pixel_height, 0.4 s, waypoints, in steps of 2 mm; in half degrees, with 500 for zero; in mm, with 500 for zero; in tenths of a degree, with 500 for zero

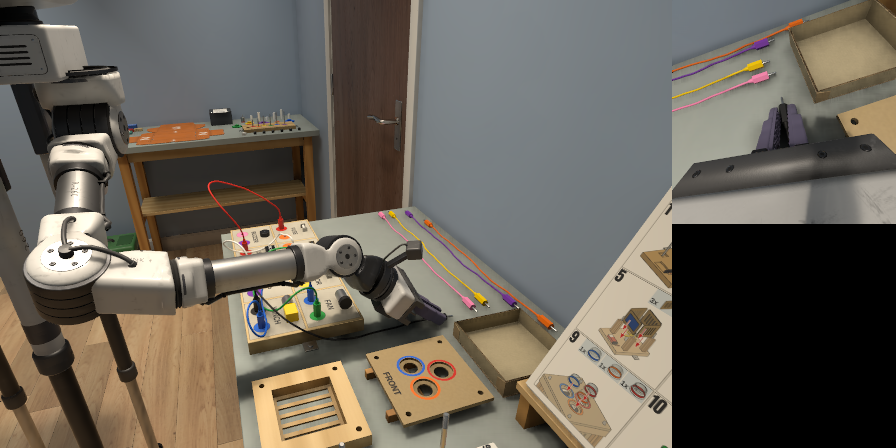R 165 470 611, 77 62 12, 16 -1 -99, 12. Base. Camera 1285, -1 43 90, 100 3 0

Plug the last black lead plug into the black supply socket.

R402250466493497541488
